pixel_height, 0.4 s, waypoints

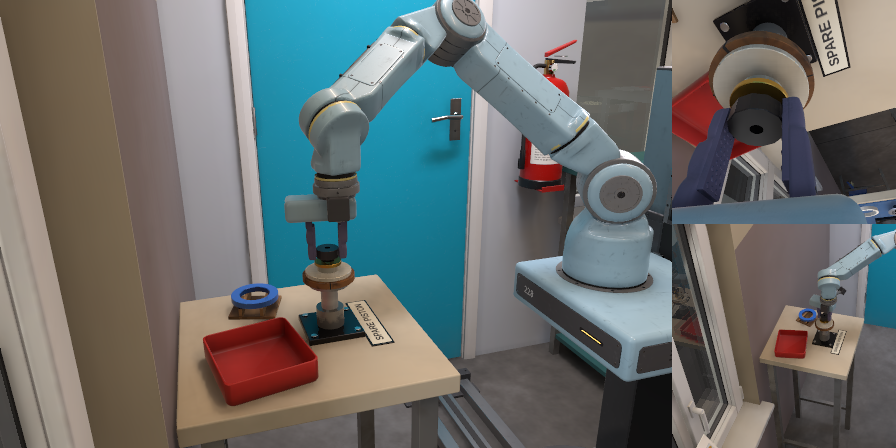R -7 306 785, 0 100 -1, 100 0 6, 34. Camera 442, -1 32 95, 100 4 0

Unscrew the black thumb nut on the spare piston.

R334246135500409501492
